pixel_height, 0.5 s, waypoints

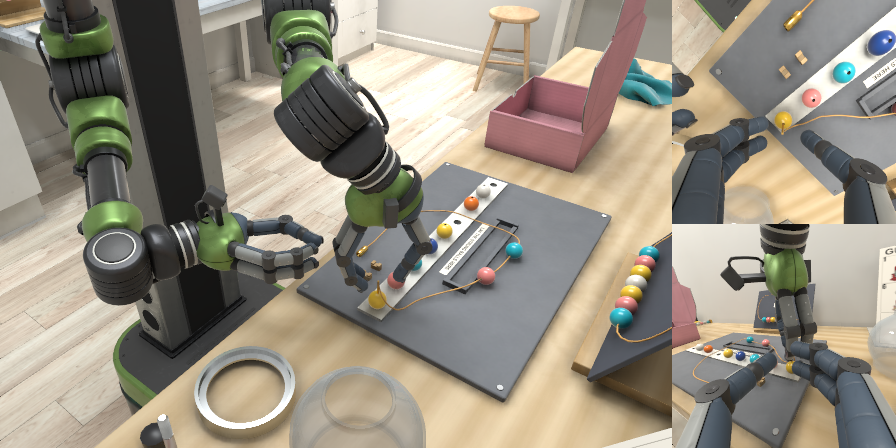R -38 439 552, 99 0 -15, -15 0 -99, 14, tips 0 -16 146, 12 15 146, -12 15 146. L 54 461 528, 0 100 0, 99 0 13, 34, tips 0 26 145, 12 -25 146, -12 -25 147. Base. Camera 523, 0 59 81, 100 0 0

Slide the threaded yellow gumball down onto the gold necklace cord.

R307247085500500500501t500501500i500501500m500500500 L378288035500445500501t500500500i500500500m500499500 B500500500
